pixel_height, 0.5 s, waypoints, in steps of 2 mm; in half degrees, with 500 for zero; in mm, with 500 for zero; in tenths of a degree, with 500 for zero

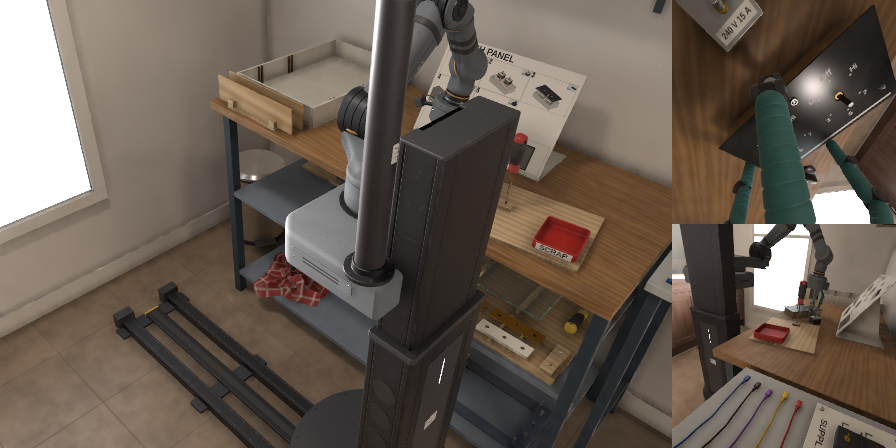R 298 855 1411, -18 98 -2, 17 1 -99, 127. Base. Camera 1745, 3 60 80, 100 -5 0

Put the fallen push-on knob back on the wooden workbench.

R430163451500500500491 B500500500
